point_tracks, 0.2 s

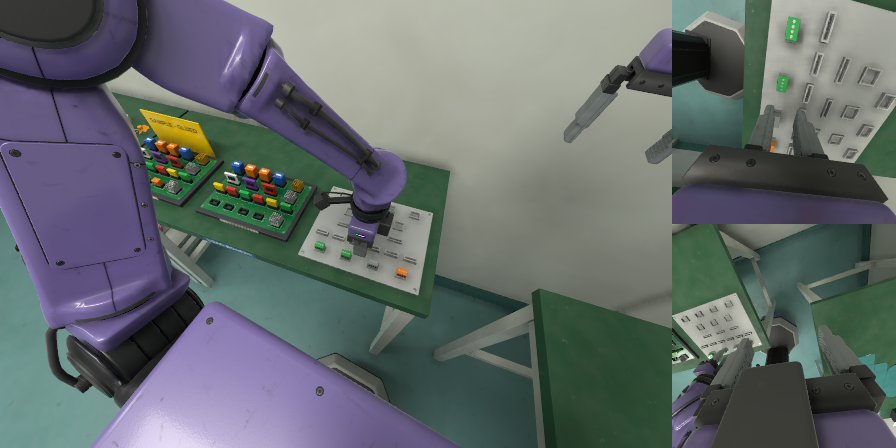R 405 -121 356, 0 58 82, 89 37 -27, 94. L 59 46 544, -1 58 82, 34 -77 54, 29. Camera 541, 0 -58 -82
0: (719.2, 42.5, 0.258)
1: (568.7, 129.2, 0.371)
2: (662.2, 151.5, 0.341)
10: (367.7, 209.9, 0.447)
11: (364.6, 234.8, 0.558)
12: (358.3, 252.6, 0.531)

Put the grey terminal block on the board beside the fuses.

0: (719.3, 42.6, 0.258)
1: (568.7, 129.2, 0.371)
2: (662.2, 151.6, 0.341)
10: (382.5, 222.6, 0.447)
11: (376.8, 245.1, 0.558)
12: (371.2, 263.4, 0.532)
